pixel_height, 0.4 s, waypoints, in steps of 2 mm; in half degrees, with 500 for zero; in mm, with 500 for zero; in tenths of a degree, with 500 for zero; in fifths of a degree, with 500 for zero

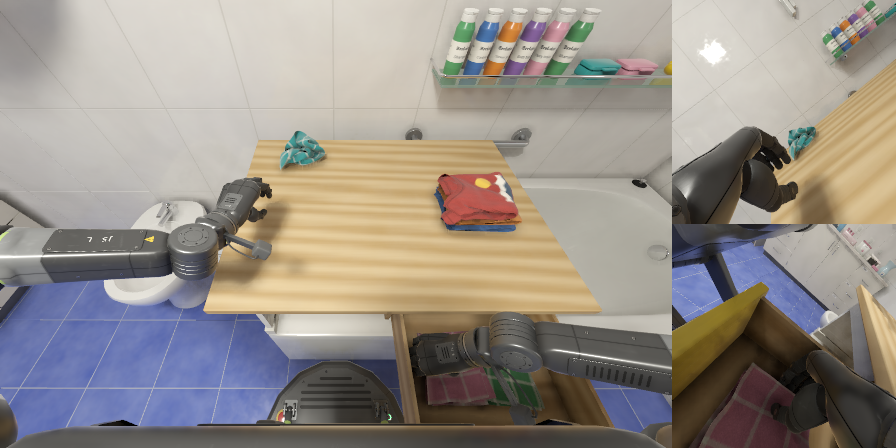R 216 651 80, 12 99 1, -99 12 -1, 18, tips 15 30 125, 21 64 126, 4 63 125, -13 63 122, -27 66 110. L -171 439 398, 12 81 58, -16 59 -79, 26, tips 15 -27 125, 21 -67 125, 4 -67 125, -13 -68 122, -28 -69 109. Base. Head 0 50. Camera 1366, 0 79 61, 100 0 0

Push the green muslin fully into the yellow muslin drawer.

R442363386499501508499t500500500i500499500m500500500r500500500l500500500 L263202464500500500501t500500500i500499500m500500500r500500500l500500500 B500500500
